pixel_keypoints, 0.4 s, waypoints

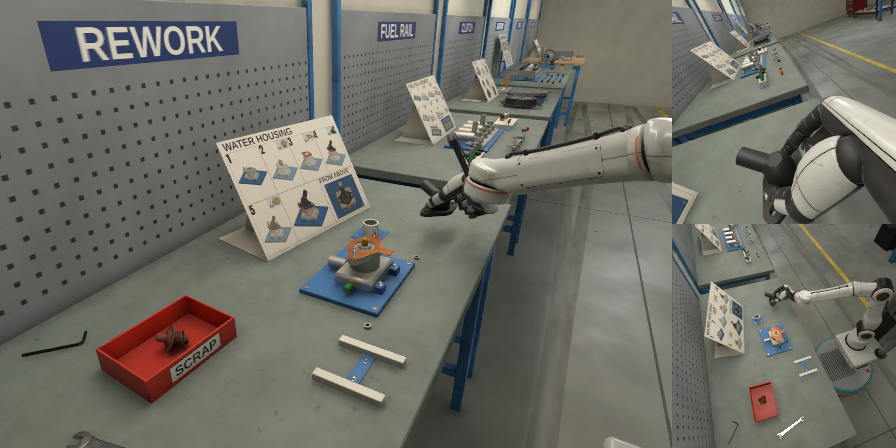R 272 -62 1100, -47 29 83, 80 -25 54, 27, tips 22 34 176, 21 100 178, 9 64 89, -14 60 80, -31 59 72. Base. Camera 1396, 0 -90 -43

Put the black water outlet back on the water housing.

R622416396577453392583448391t502523494i503478494m500500500r500500500l501500500 B500500500
